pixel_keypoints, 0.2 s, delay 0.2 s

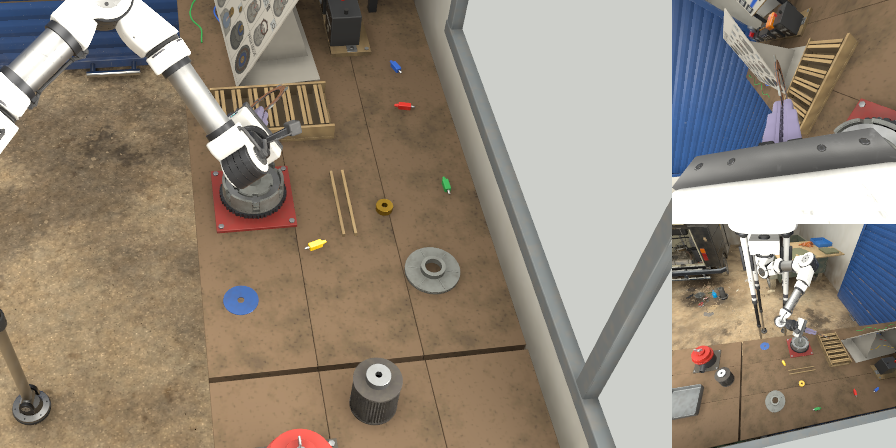R -147 -212 1838, 5 -49 87, 59 72 37, 2. Base. Camera 2274, 6 -63 -78

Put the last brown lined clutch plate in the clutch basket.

R397441489413384484414395485
